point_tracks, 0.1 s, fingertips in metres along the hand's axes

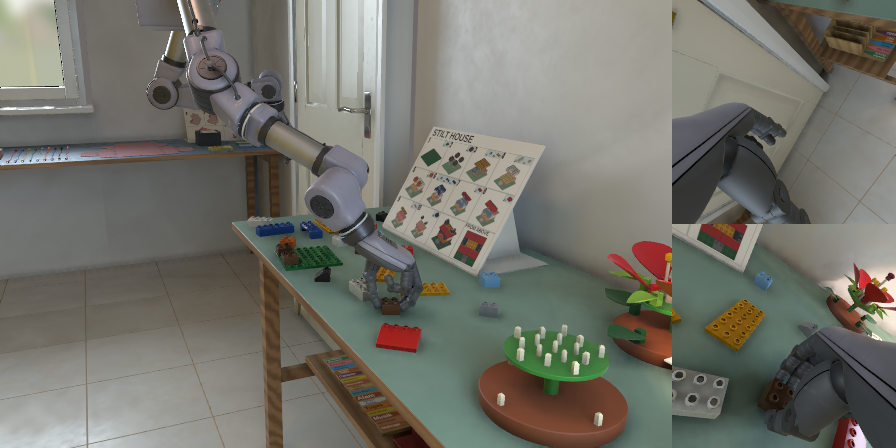R 97 137 1055, 0 96 27, 100 0 2, 31, tips 15 24 125, 23 71 125, 5 69 126, -11 40 66, -27 38 59. L -209 -236 1934, -49 77 41, -87 -42 -26, 96, tips 15 12 123, 26 -105 124, 5 -106 125, -16 -106 122, -39 -101 104. Base. Camera 428, 0 -97 -26
0: (391.2, 235.4, 1.023)
1: (375.0, 300.2, 1.054)
2: (403.7, 300.0, 1.056)
3 thumb: (0.015, 0.024, 0.125)
4 index: (0.023, 0.071, 0.125)
5 middle: (0.005, 0.069, 0.126)
6 ring: (-0.011, 0.040, 0.066)
7 little: (-0.027, 0.038, 0.059)
10: (287.9, 119.7, 1.885)
11: (254.8, 142.4, 1.919)
12: (286.7, 158.5, 1.949)
13 thumb: (0.015, 0.012, 0.123)
14 index: (0.026, -0.105, 0.124)
15 middle: (0.005, -0.106, 0.125)
16 ring: (-0.016, -0.106, 0.122)
17 little: (-0.039, -0.101, 0.104)
base: (0.000, 0.000, 0.000)

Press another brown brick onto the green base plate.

0: (391.1, 235.4, 1.023)
1: (376.9, 300.1, 1.054)
2: (401.6, 300.0, 1.055)
3 thumb: (0.015, 0.026, 0.124)
4 index: (0.023, 0.067, 0.126)
5 middle: (0.005, 0.066, 0.125)
6 ring: (-0.012, 0.040, 0.066)
7 little: (-0.027, 0.038, 0.060)
17 little: (-0.040, -0.102, 0.103)
